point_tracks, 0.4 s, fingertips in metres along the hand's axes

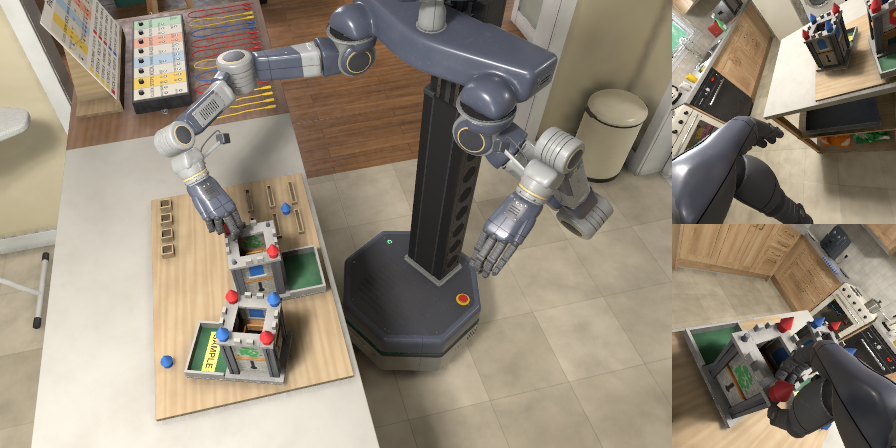R -252 11 1345, 5 70 71, 68 50 -54, 31, tips 15 24 124, 24 70 125, 7 70 125, -10 40 65, -22 39 58. L 320 50 1172, 4 64 77, 74 -53 41, 96, tips 15 12 123, 21 -106 124, 4 -106 125, -13 -107 122, -28 -104 102. Base. Camera 1219, -3 -64 -77
0: (216.8, 189.4, 1.259)
1: (220.5, 222.1, 1.359)
2: (233.2, 233.3, 1.331)
3 thumb: (0.015, 0.024, 0.124)
4 index: (0.024, 0.070, 0.125)
5 middle: (0.007, 0.070, 0.125)
6 ring: (-0.010, 0.040, 0.065)
7 little: (-0.022, 0.039, 0.058)
10: (504.1, 208.7, 1.080)
11: (510.4, 232.2, 1.196)
12: (474.7, 263.8, 1.148)
13 thumb: (0.015, 0.012, 0.123)
14 index: (0.021, -0.106, 0.124)
15 middle: (0.004, -0.106, 0.125)
16 ring: (-0.013, -0.107, 0.122)
17 little: (-0.028, -0.104, 0.102)
base: (0.000, 0.000, 0.000)

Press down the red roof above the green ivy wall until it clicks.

0: (216.2, 187.7, 1.251)
1: (220.6, 220.1, 1.351)
2: (232.1, 230.4, 1.327)
3 thumb: (0.015, 0.028, 0.124)
4 index: (0.024, 0.066, 0.125)
5 middle: (0.007, 0.066, 0.125)
6 ring: (-0.010, 0.040, 0.066)
7 little: (-0.022, 0.040, 0.059)
10: (504.0, 208.7, 1.080)
11: (510.4, 232.3, 1.196)
12: (474.6, 263.8, 1.148)
